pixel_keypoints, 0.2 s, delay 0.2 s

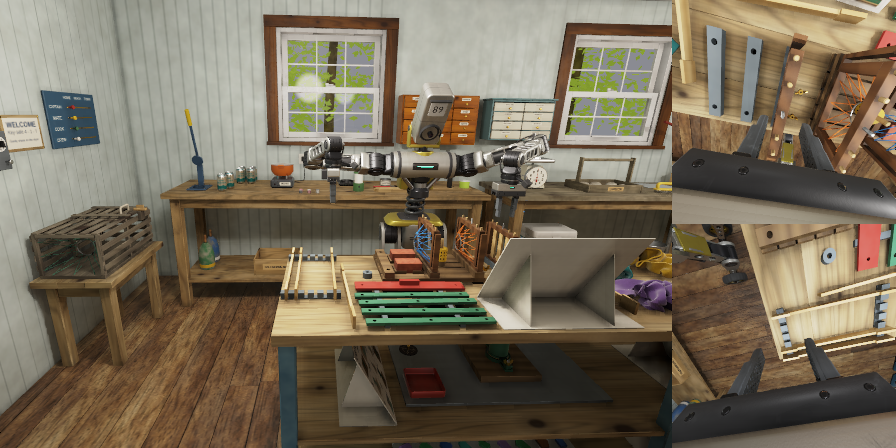R -13 -104 1456, -2 96 28, 4 28 -96, 56. L 652 -40 1409, -2 96 29, -100 0 -4, 44. Base. Camera 1403, 1 -96 -28

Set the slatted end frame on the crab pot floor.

R496415500 L671441503658487502675487502
